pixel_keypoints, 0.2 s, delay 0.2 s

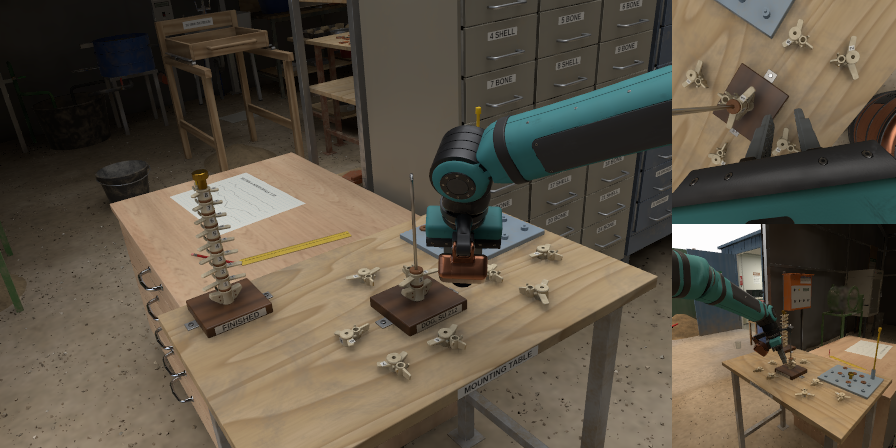R 208 69 950, 14 68 72, 98 2 -21, 30. Camera 605, -10 -90 -43

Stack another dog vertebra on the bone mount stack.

R691497546669576531699574535
